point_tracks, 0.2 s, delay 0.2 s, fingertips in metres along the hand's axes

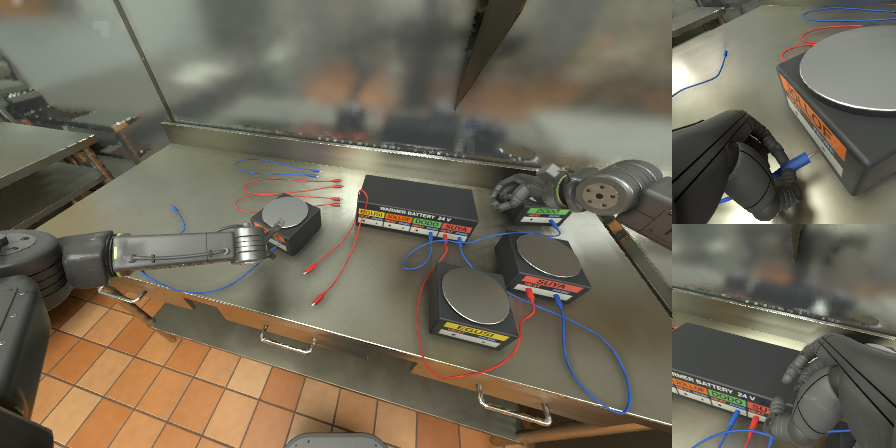R 355 -50 553, -51 44 74, 34 -69 64, 8, tips 15 24 90, 15 54 92, 6 36 62, -8 34 55, -18 33 50. L -187 85 671, 33 47 82, 80 31 -51, 1, tips 15 -29 91, 15 -46 92, 6 -37 53, -9 -36 47, -19 -35 43. Base. Head 0 45. Camera 566, 0 -71 -71
0: (551.4, 169.2, 0.464)
1: (490.7, 205.1, 0.544)
2: (489.7, 197.3, 0.562)
3 thumb: (0.015, 0.024, 0.090)
4 index: (0.015, 0.054, 0.092)
5 middle: (0.006, 0.036, 0.062)
6 ring: (-0.008, 0.034, 0.055)
7 little: (-0.018, 0.033, 0.050)
10: (239.7, 234.9, 0.573)
11: (270.3, 255.0, 0.666)
12: (265.3, 252.2, 0.677)
13 thumb: (0.015, -0.029, 0.091)
14 index: (0.015, -0.046, 0.092)
15 middle: (0.006, -0.037, 0.053)
16 ring: (-0.009, -0.036, 0.047)
17 little: (-0.019, -0.035, 0.043)
base: (0.000, 0.000, 0.000)
head: (-0.001, 0.784)

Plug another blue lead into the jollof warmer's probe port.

0: (551.4, 169.2, 0.464)
1: (490.7, 205.1, 0.544)
2: (489.7, 197.2, 0.562)
4 index: (0.014, 0.054, 0.091)
7 little: (-0.018, 0.033, 0.049)
10: (240.6, 234.6, 0.578)
11: (270.9, 254.6, 0.670)
12: (266.2, 251.9, 0.680)
13 thumb: (0.016, -0.035, 0.088)
14 index: (0.016, -0.040, 0.089)
15 middle: (0.006, -0.038, 0.053)
16 ring: (-0.009, -0.036, 0.046)
17 little: (-0.018, -0.035, 0.044)
head: (-0.003, 0.785)
